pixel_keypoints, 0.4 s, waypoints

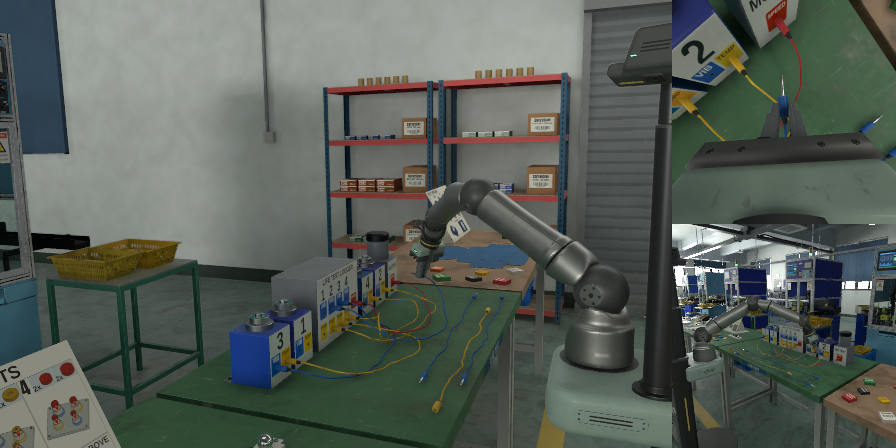R 288 168 2044, -16 84 51, 84 -16 52, 12. Base. Camera 587, -3 -99 -15

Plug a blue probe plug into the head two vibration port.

R579538492566584489568582488 B500500500
